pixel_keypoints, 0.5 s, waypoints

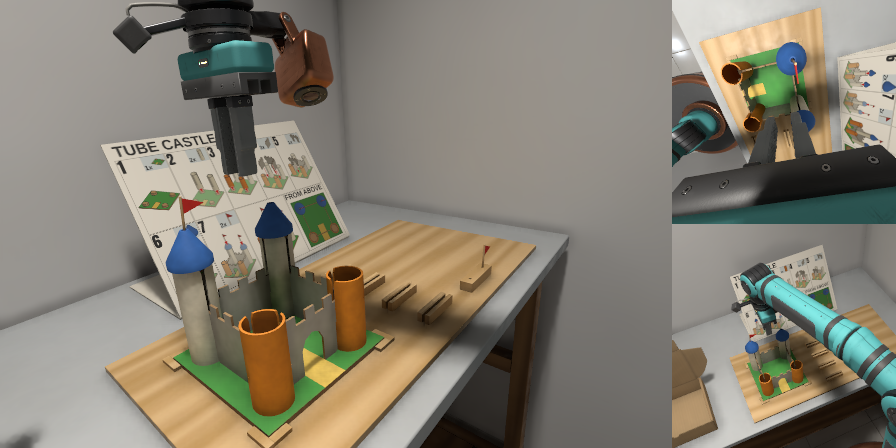R -111 -69 436, 7 95 32, -75 -16 64, 20. Camera 313, -7 -95 -32

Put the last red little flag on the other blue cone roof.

R543328709558464698534459687
